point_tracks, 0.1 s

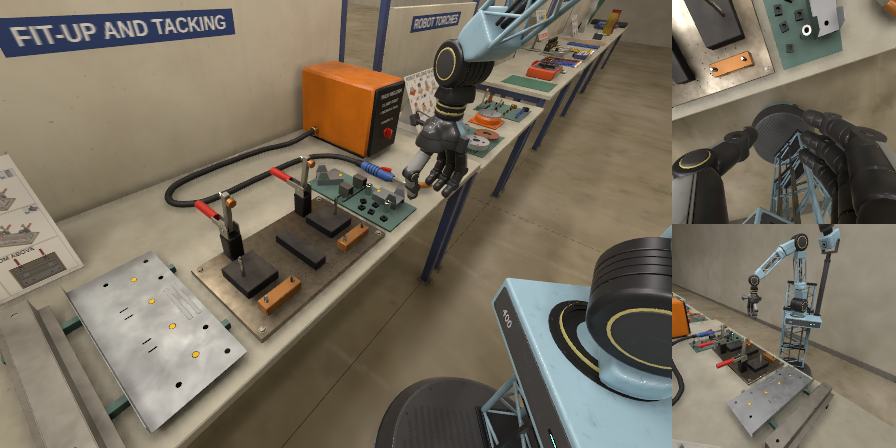R 229 -94 761, -4 76 64, 88 -28 39, 57, tips 0 -47 176, 30 33 178, 0 33 178, -30 33 178. Base. Camera 1433, 5 -77 -64
0: (440.2, 139.8, 0.684)
1: (415.5, 188.9, 0.746)
2: (438.9, 181.7, 0.776)
3: (0.000, -0.047, 0.176)
4: (0.030, 0.033, 0.178)
5: (0.000, 0.033, 0.178)
6: (-0.030, 0.033, 0.178)
base: (0.000, 0.000, 0.000)

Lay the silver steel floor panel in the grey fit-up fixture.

0: (415.6, 144.4, 0.659)
1: (397.1, 196.0, 0.718)
2: (411.4, 186.2, 0.754)
3: (0.000, -0.035, 0.176)
4: (0.030, 0.029, 0.178)
5: (0.000, 0.029, 0.178)
6: (-0.030, 0.029, 0.178)
